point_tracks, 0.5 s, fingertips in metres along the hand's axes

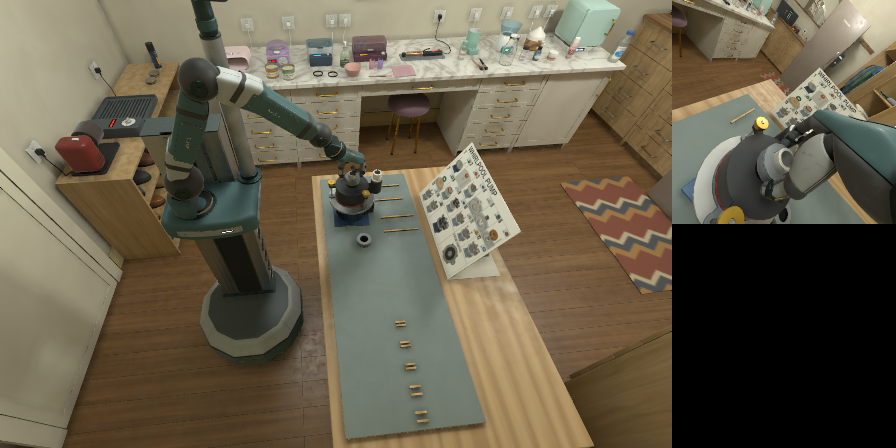R 59 -173 1196, 1 63 78, 97 -18 14, 38, tips 13 9 125, 18 81 126, 6 45 69. Base. Camera 1921, 0 -63 -78
0: (352.7, 148.3, 1.103)
1: (343.6, 176.2, 1.192)
2: (359.3, 173.7, 1.200)
3 thumb: (0.013, 0.009, 0.125)
4 index: (0.018, 0.081, 0.126)
5 middle: (0.006, 0.045, 0.069)
base: (0.000, 0.000, 0.000)

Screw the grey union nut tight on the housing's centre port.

0: (352.7, 148.4, 1.103)
1: (347.8, 175.6, 1.195)
2: (355.1, 174.4, 1.198)
3 thumb: (0.000, 0.030, 0.124)
4 index: (0.031, 0.060, 0.124)
